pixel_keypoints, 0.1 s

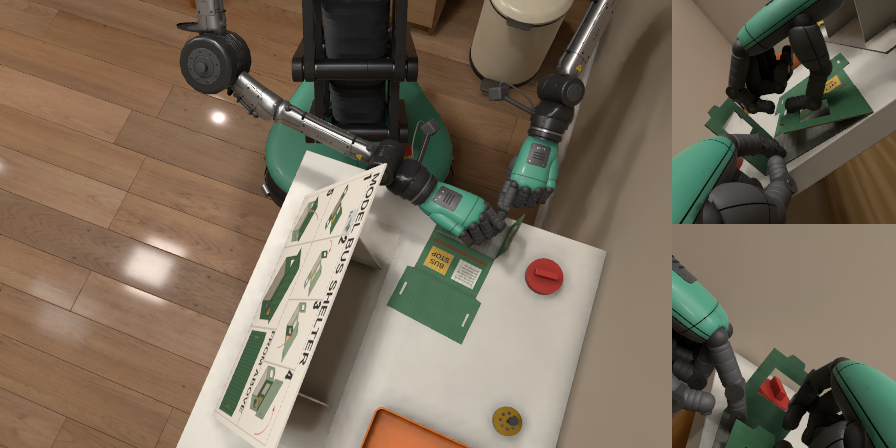R 260 15 1058, 50 55 67, 68 22 -70, 2, tips 18 35 104, 19 60 105, 7 44 70, -9 40 62, -21 40 56. L 324 -36 1120, -9 65 76, 32 -70 64, 0, tips 33 -79 94, 29 -110 121, 5 -40 64, -10 -38 59, -22 -37 55. Base. Camera 1049, -5 -32 -95

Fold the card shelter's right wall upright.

R623460508642515508650519512t500505499i500495499m500500499r499501499l500500499 L691402502672465503670476503t500500500i500506502m500500500r500500500l500501500 B500500500
